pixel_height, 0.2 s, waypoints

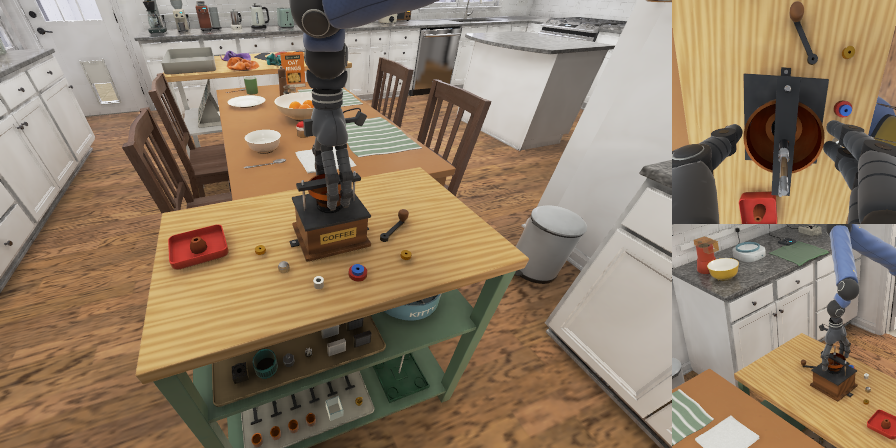R -17 367 619, 0 100 -1, 33 -1 -94, 112, tips 0 -68 180, 15 66 181, -15 66 181. Base. Head -3 38. Camera 525, 0 62 79, 100 0 0

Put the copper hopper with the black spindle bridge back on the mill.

R328183159500500500541t500477497i500520498m500520498 B500500500 E501500
